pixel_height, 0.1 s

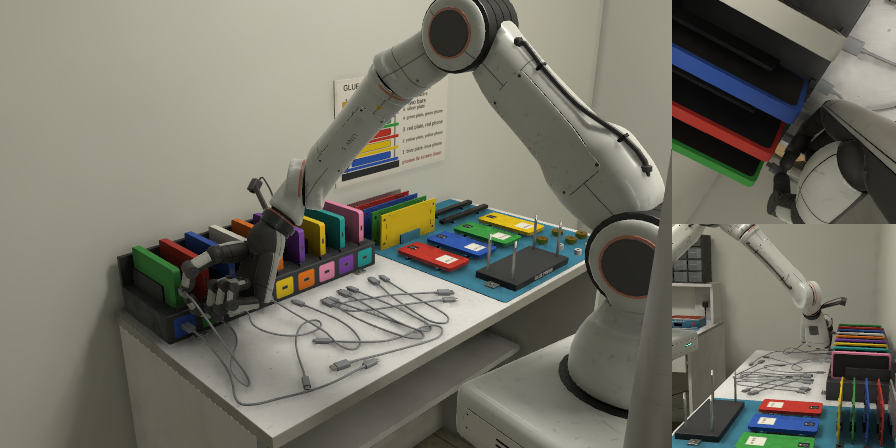R -270 477 976, -85 14 -52, 11 99 8, 0, tips 26 52 155, 26 79 157, 9 64 89, -14 61 79, -31 59 72. Base. Camera 572, -1 34 94, 100 2 0

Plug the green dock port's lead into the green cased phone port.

R182296095500500500500t504528484i506474481m500500500r500500500l501500500 B500500500
